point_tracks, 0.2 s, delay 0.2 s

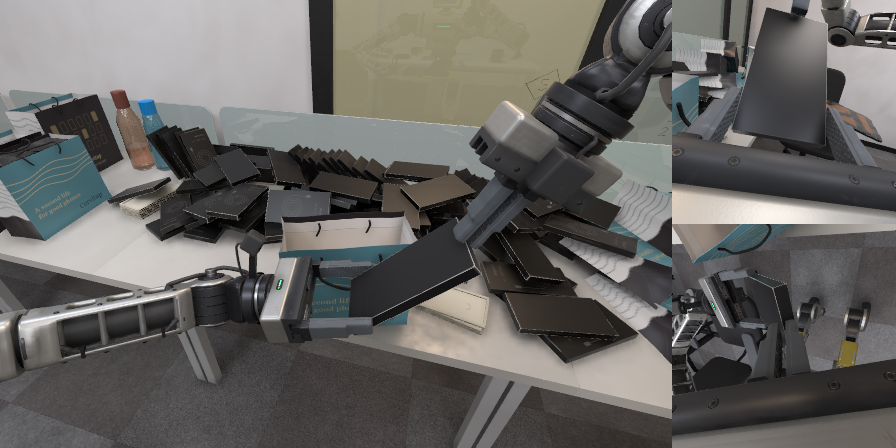R 146 9 348, -43 71 56, 90 40 18, 6. L 35 92 419, 99 -6 -15, -9 58 -81, 86. Camera 526, 0 -82 -58
0: (561.4, 134.7, 0.281)
1: (460.3, 226.3, 0.345)
2: (480.2, 235.9, 0.350)
10: (273.5, 296.5, 0.437)
11: (361.4, 328.2, 0.375)
12: (362.8, 265.7, 0.462)

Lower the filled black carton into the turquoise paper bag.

0: (565.2, 131.7, 0.279)
1: (461.9, 224.0, 0.343)
2: (483.4, 234.3, 0.348)
10: (273.6, 296.5, 0.437)
11: (361.5, 326.4, 0.377)
12: (362.8, 266.8, 0.460)
